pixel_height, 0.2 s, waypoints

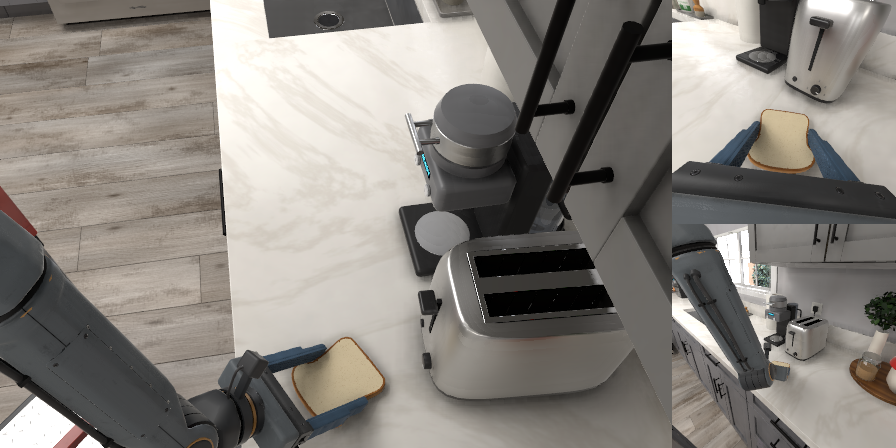R 1 845 338, 66 58 48, 59 0 -81, 88. Camera 862, 0 81 59, 100 0 0

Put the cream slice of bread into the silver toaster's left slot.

R302383018501446500503
